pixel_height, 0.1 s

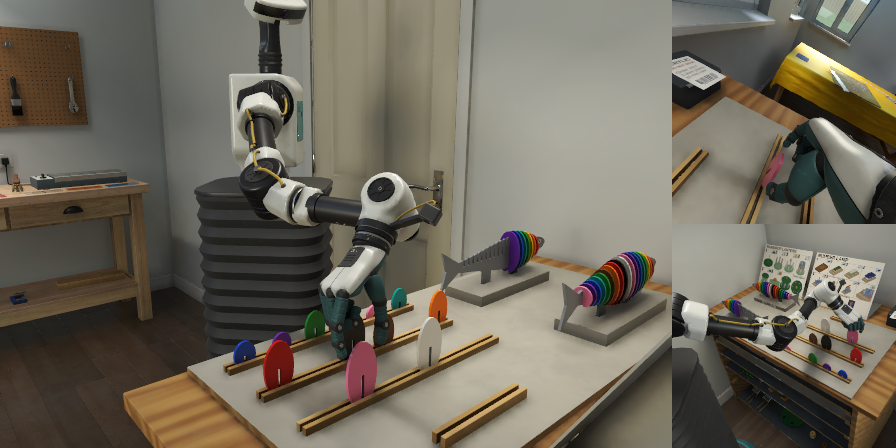R 34 329 695, 13 97 -18, -78 -2 -63, 39, tips 15 10 124, 15 84 126, 6 43 75, -10 40 66, -22 39 60. Base. Camera 439, 0 22 98, 100 1 0

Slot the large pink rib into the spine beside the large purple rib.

R361352094500500500501t500500500i500500500m500500500r500500500l501500499 B500500500
